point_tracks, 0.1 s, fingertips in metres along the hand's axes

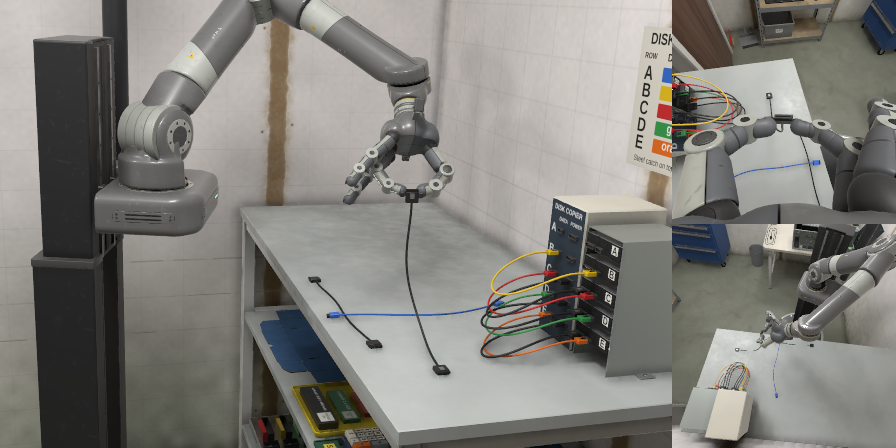R 138 -55 1549, -3 85 -52, -100 -6 -4, 16, tips 0 -22 158, 30 112 167, 0 18 160, -30 111 167. Base. Camera 613, 5 -97 -26
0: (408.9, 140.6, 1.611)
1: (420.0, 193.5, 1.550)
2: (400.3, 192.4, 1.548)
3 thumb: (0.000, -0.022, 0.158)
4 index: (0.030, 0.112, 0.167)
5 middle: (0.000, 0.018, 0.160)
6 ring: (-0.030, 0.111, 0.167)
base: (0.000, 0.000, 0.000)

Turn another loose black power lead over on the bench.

0: (408.4, 147.0, 1.627)
1: (414.4, 198.8, 1.563)
2: (402.9, 198.0, 1.563)
3 thumb: (0.000, -0.020, 0.157)
4 index: (0.030, 0.111, 0.167)
5 middle: (0.000, 0.016, 0.159)
6 ring: (-0.030, 0.112, 0.167)
